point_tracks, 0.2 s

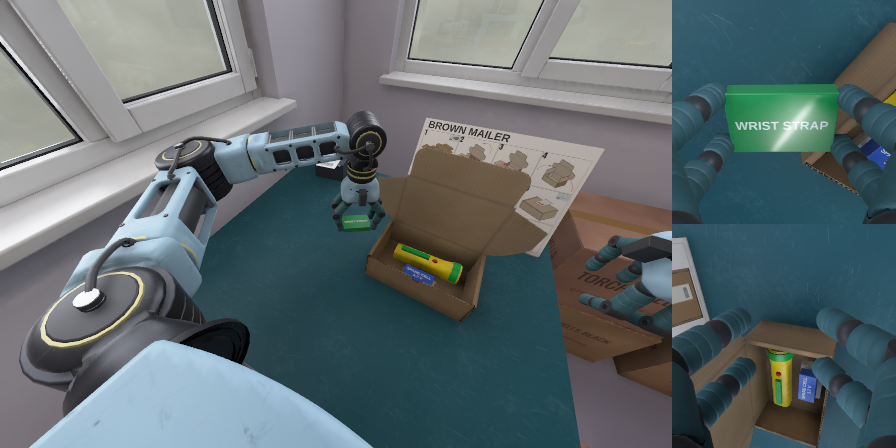R 389 90 318, 18 44 88, -49 82 -31, 39, tips 19 -27 131, 19 28 131, -19 27 131, -19 -28 131. L 52 -9 567, 0 69 72, 100 -5 5, 63, tips 19 38 131, 19 -41 131, -19 -41 131, -19 39 131. Base. Head 35 46. Camera 533, 0 -69 -72
0: (722.0, 262.5, 0.213)
1: (610.8, 268.4, 0.327)
2: (606.3, 305.9, 0.309)
3: (0.019, -0.027, 0.131)
4: (0.019, 0.028, 0.131)
5: (-0.019, 0.027, 0.131)
6: (-0.019, -0.028, 0.131)
10: (359.5, 180.3, 0.480)
11: (371.9, 218.8, 0.569)
12: (339.2, 220.3, 0.565)
13: (0.019, 0.038, 0.131)
14: (0.019, -0.041, 0.131)
15: (-0.019, -0.041, 0.131)
16: (-0.019, 0.039, 0.131)
base: (0.000, 0.000, 0.000)
head: (0.607, 0.803)

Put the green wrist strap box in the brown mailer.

0: (722.6, 262.7, 0.213)
1: (611.0, 268.4, 0.327)
2: (606.5, 306.0, 0.309)
5: (-0.019, 0.028, 0.131)
10: (397.5, 192.6, 0.443)
11: (402.2, 235.1, 0.524)
12: (372.9, 230.4, 0.535)
13: (0.019, 0.026, 0.129)
14: (0.019, -0.021, 0.129)
15: (-0.019, -0.022, 0.129)
16: (-0.019, 0.022, 0.129)
